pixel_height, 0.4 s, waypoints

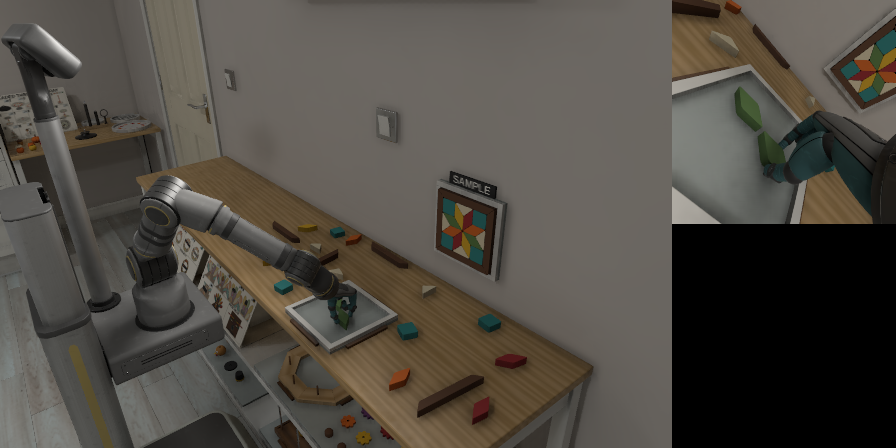R -18 735 986, 1 100 2, 82 -2 58, 16, tips 13 19 105, 13 58 105, 6 38 55. Base. Camera 764, -2 44 90, 100 5 0

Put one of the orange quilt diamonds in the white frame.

R343306052501502500513t500491499i500511500m500499505 B500500500
